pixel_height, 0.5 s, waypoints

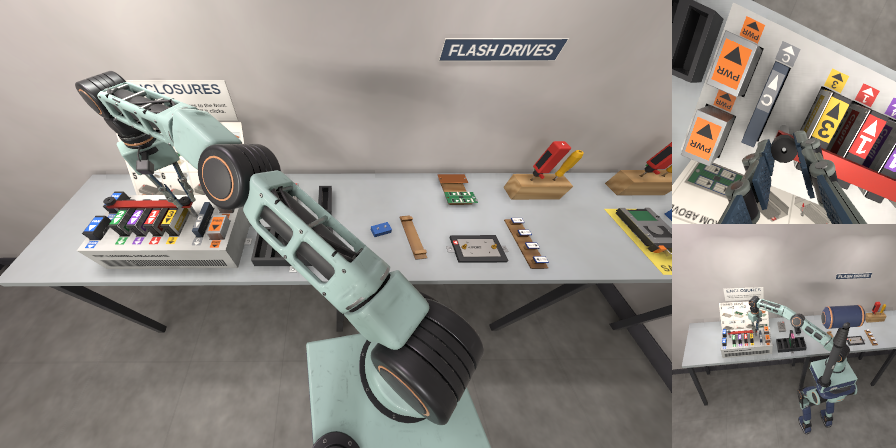R -436 496 474, 0 100 -1, -77 -1 -64, 25. Base. Head -9 53. Camera 688, 0 79 61, 100 0 0

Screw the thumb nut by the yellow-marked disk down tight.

R182196192500526500475 B500500500
